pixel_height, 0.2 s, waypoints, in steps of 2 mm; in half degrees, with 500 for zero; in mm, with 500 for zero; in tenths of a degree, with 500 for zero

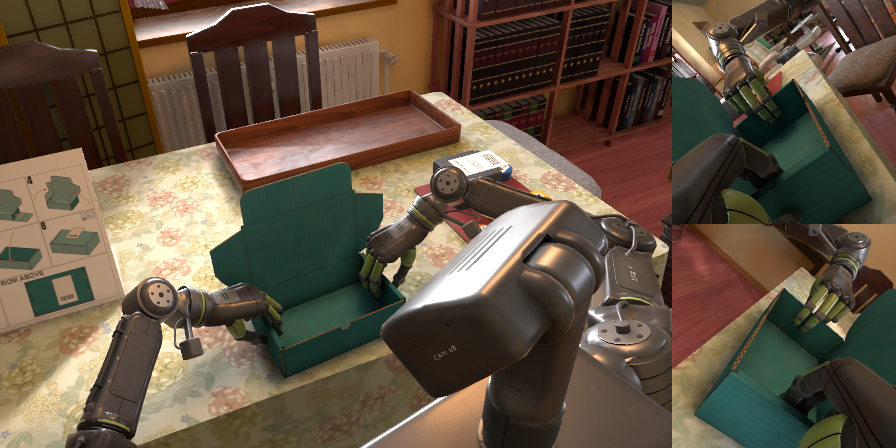R 57 749 836, -19 98 -7, -88 -20 -44, 22, tips 15 28 125, 23 65 125, 7 65 126, -10 40 66, -21 39 59. L -153 750 720, 29 94 17, -82 33 -46, 4, tips 15 -42 122, 23 -60 125, 6 -61 125, -10 -43 56, -22 -42 51. Base. Camera 1544, -3 58 81, 100 5 0

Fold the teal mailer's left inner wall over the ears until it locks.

R385291392498500498499t500501499m500500499r500500503l501500500 L268343388491500513496t501486495i499510496m500509496r500500500l500500500 B500500500
